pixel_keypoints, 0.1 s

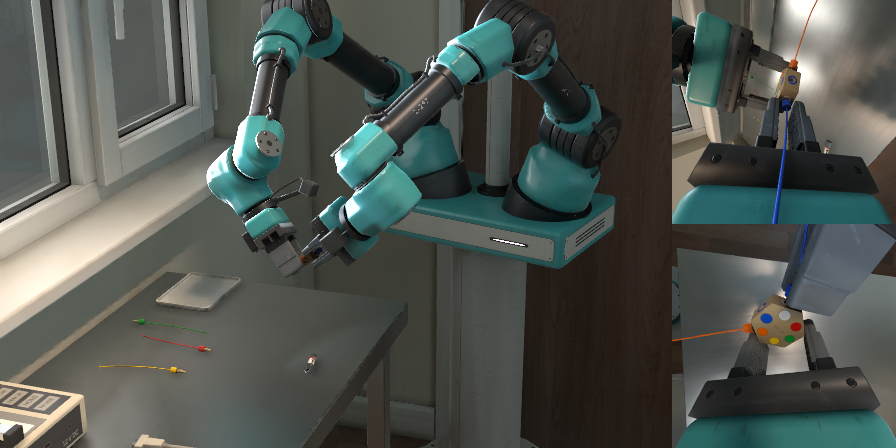R -71 71 1926, 54 83 -8, -19 2 -98, 45. L -31 47 1885, -61 48 63, 65 76 4, 15. Camera 1611, -2 -94 -34

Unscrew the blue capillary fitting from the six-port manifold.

R421473500461558497455562502 L523484500482549497475521504
